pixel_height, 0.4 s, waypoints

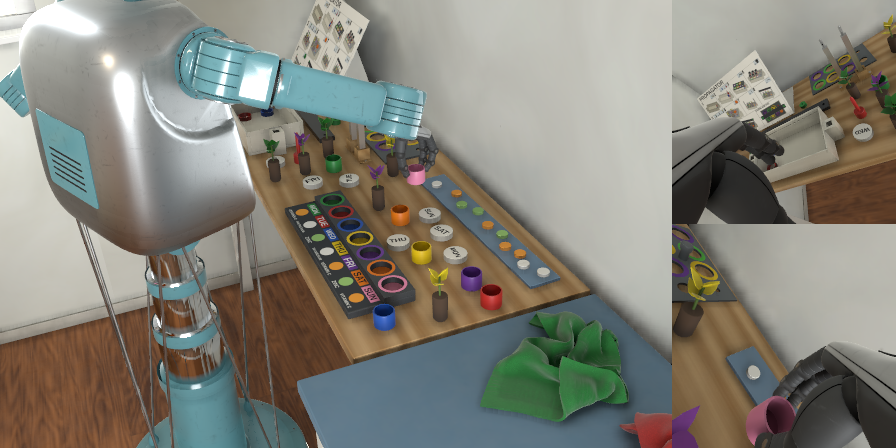R 111 876 1660, 1 100 0, 78 -1 62, 35, tips 15 21 124, 22 71 125, 4 72 125. L -460 707 1916, 0 100 0, -72 0 -69, 96, tips 15 12 123, 21 -106 124, 4 -106 125. Base. Camera 983, -4 52 85, 100 8 0

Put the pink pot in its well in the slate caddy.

R416195118500491500485t501510498i500494499m500496499 L171074276500500500500 B500500500
